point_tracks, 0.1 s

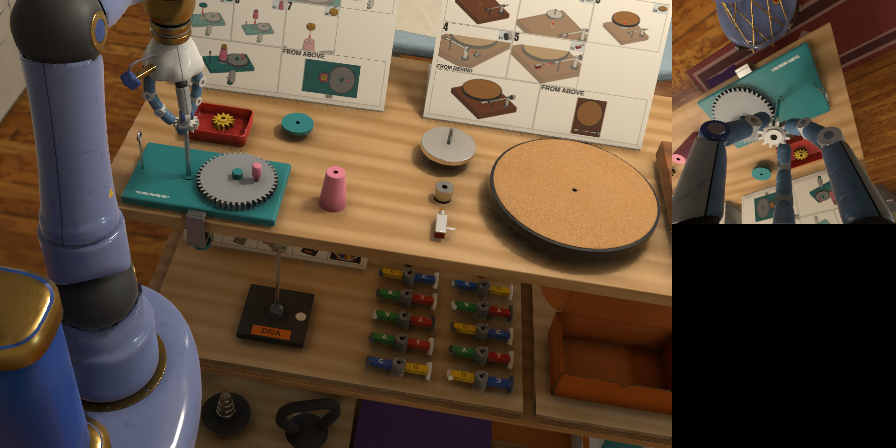R -256 -172 1343, -8 72 69, -43 -65 63, 28, tips 0 -27 147, 8 6 147, -26 15 147. Base. Camera 966, 8 -72 -69
0: (171.5, 51.2, 1.261)
1: (180.2, 124.4, 1.328)
2: (171.0, 107.4, 1.358)
3: (0.000, -0.027, 0.147)
4: (0.008, 0.006, 0.147)
5: (-0.026, 0.015, 0.147)
base: (0.000, 0.000, 0.000)

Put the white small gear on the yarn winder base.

0: (171.8, 54.2, 1.264)
1: (179.0, 124.5, 1.336)
2: (172.6, 112.7, 1.357)
3: (0.000, -0.019, 0.144)
4: (0.003, 0.000, 0.144)
5: (-0.021, 0.011, 0.146)
